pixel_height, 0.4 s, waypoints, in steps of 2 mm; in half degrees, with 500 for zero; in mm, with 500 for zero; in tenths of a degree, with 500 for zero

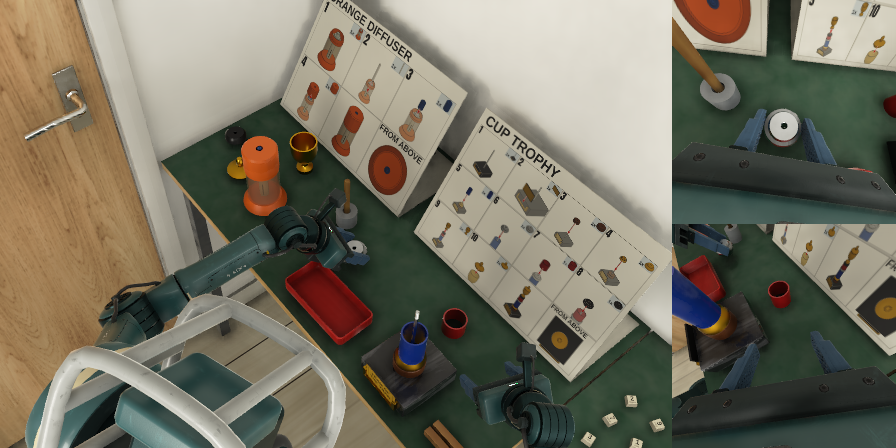R 256 1184 573, -21 68 70, 96 0 29, 71. L 36 1217 860, 59 74 32, 47 0 -88, 49. Base. Camera 2021, 0 80 60, 100 0 0

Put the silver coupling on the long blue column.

R487375418 L365262450500516500490 B500500500
